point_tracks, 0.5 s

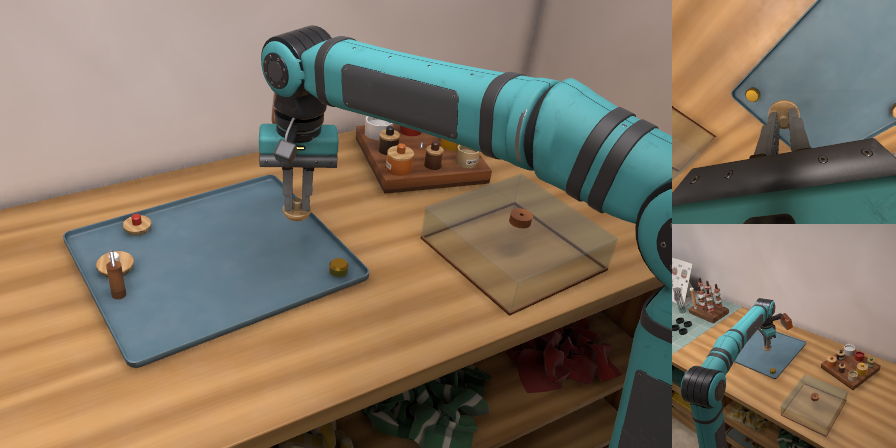R -59 -35 1083, -5 81 58, -100 -1 -8, 14. Base. Camera 748, 4 -81 -59
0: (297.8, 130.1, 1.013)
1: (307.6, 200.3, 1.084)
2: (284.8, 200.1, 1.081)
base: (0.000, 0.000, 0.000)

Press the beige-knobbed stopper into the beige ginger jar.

0: (370.4, 100.8, 1.099)
1: (371.0, 167.3, 1.171)
2: (358.9, 167.2, 1.169)
